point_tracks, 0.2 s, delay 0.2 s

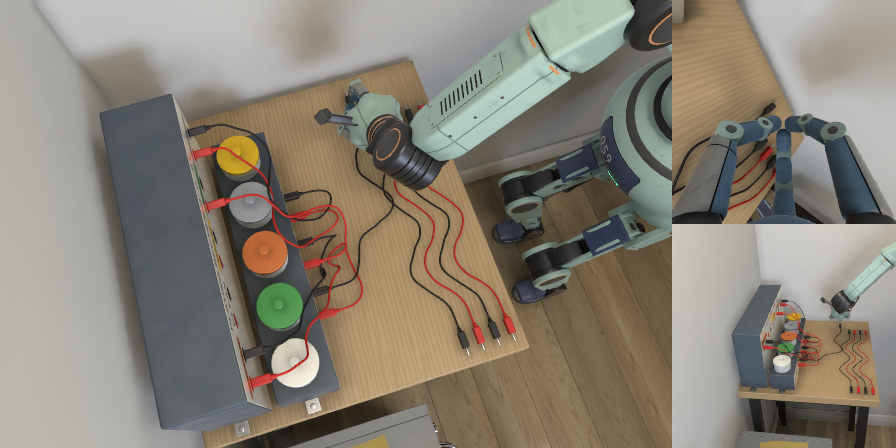R 35 -209 1040, -25 -47 85, 67 -72 -20, 5, tips 0 -12 145, 9 5 144, -9 5 144. Camera 1026, -2 -33 -94
0: (377.1, 124.9, 0.939)
1: (350.5, 107.6, 1.043)
2: (360.3, 96.5, 1.038)
3: (0.000, -0.012, 0.145)
4: (0.009, 0.005, 0.144)
5: (-0.009, 0.005, 0.144)

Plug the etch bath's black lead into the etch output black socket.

0: (371.9, 132.8, 0.995)
1: (348.8, 116.3, 1.101)
2: (363.1, 103.3, 1.094)
3: (0.000, -0.015, 0.147)
4: (0.013, 0.008, 0.147)
5: (-0.013, 0.008, 0.147)
